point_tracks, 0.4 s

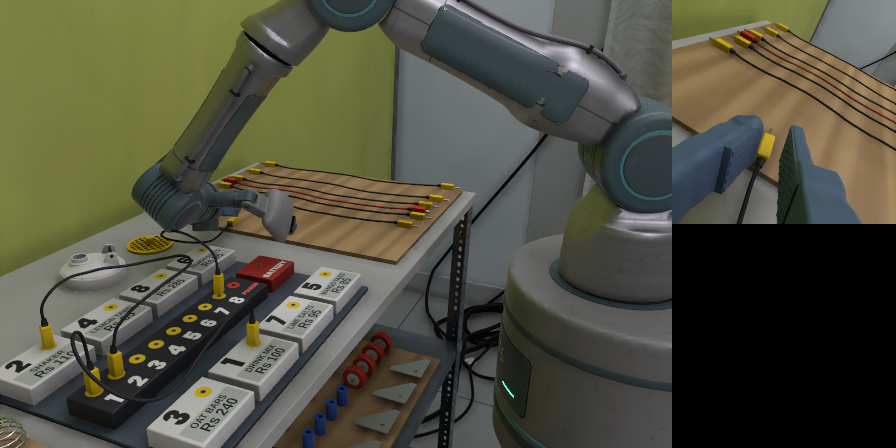R -188 -29 1103, 18 3 98, 98 -2 -18, 18. Base. Camera 1283, 0 -93 -36
0: (203.6, 202.2, 0.985)
1: (219.8, 206.9, 1.106)
2: (239.9, 206.3, 1.099)
base: (0.000, 0.000, 0.000)

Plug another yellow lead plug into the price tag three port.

0: (206.1, 210.6, 1.018)
1: (224.3, 214.4, 1.139)
2: (243.5, 214.2, 1.130)
